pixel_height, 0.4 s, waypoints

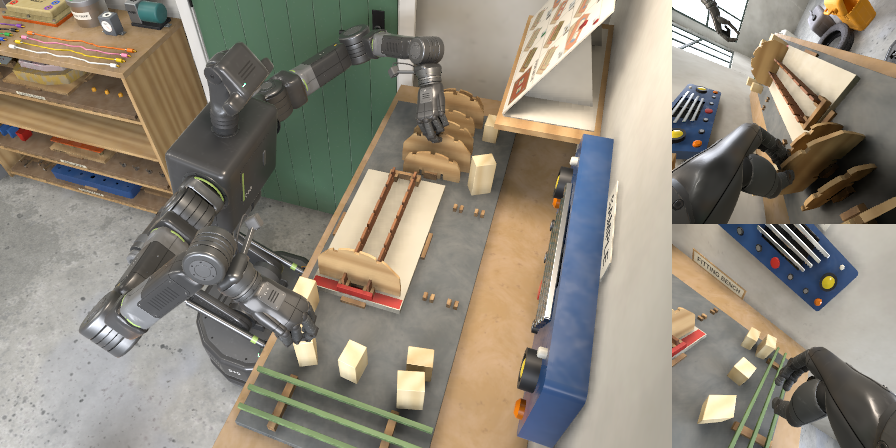R -136 830 464, 3 100 -1, 93 -3 -37, 16, tips 15 32 124, 24 62 125, 7 62 125, -10 40 66, -21 39 60. L 198 941 1089, 39 91 -15, 37 0 93, 2, tips 15 -38 124, 24 -54 126, 6 -54 125, -10 -40 60, -21 -40 55. Base. Camera 1071, -6 76 65, 100 8 0

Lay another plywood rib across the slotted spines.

R294328241500500500499t500500500i500500500m500499500r500501499l500500499 L436119189500500500499t501488496i499507498m499504498r500499497l500499498 B500500500
